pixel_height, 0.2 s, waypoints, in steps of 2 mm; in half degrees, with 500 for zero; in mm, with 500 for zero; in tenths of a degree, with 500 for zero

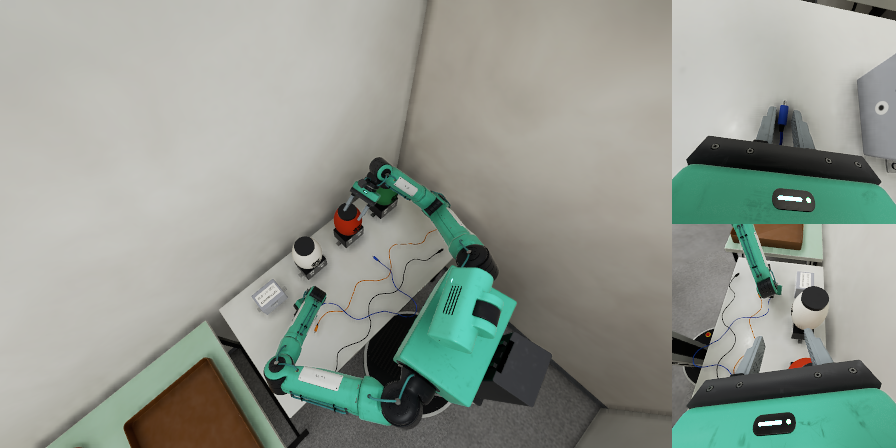R 0 1026 593, -53 67 -52, -79 -18 59, 58. L -284 1427 232, -53 74 -41, -62 0 79, 24. Base. Camera 2202, -6 88 47, 100 7 0

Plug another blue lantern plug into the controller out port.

R352212588 L296322388500500500500 B500500500
